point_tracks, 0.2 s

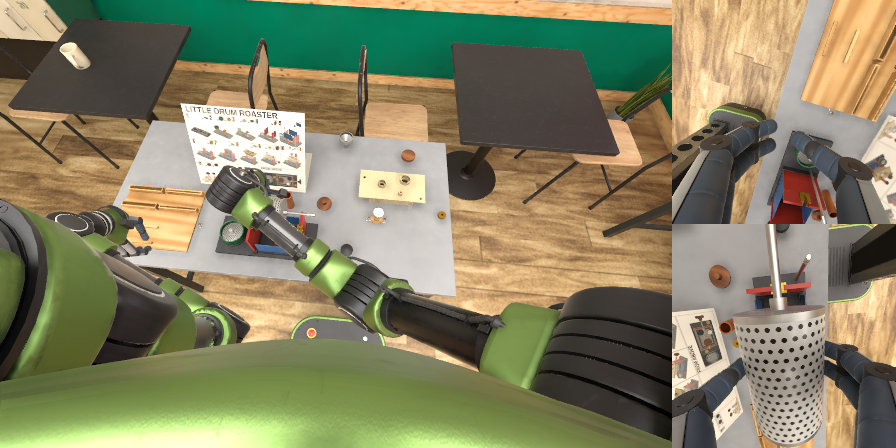R -203 -42 797, 0 41 91, -11 91 -40, 73, tips 0 -45 145, 12 45 146, -12 45 147. L -528 51 770, 0 40 92, -9 -91 40, 15, tips 0 17 145, 12 -16 147, -12 -16 147. Base. Camera 957, 0 -41 -91
0: (252.1, 185.9, 0.688)
1: (266.9, 193.9, 0.816)
2: (259.9, 223.2, 0.779)
3: (0.000, -0.045, 0.145)
4: (0.012, 0.045, 0.146)
5: (-0.012, 0.045, 0.147)
10: (110.1, 223.9, 0.660)
11: (143.2, 235.5, 0.777)
12: (140.9, 247.6, 0.763)
13: (0.000, 0.017, 0.145)
14: (0.012, -0.016, 0.147)
15: (-0.012, -0.016, 0.147)
base: (0.000, 0.000, 0.000)

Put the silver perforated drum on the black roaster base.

0: (251.5, 185.7, 0.687)
1: (265.9, 196.0, 0.813)
2: (260.0, 220.5, 0.781)
3: (0.000, -0.018, 0.140)
4: (0.012, 0.022, 0.143)
5: (-0.012, 0.022, 0.144)
10: (109.7, 224.0, 0.661)
11: (143.1, 235.6, 0.778)
12: (140.7, 247.6, 0.763)
13: (0.000, 0.016, 0.145)
15: (-0.012, -0.015, 0.147)
base: (-0.001, -0.018, -0.002)
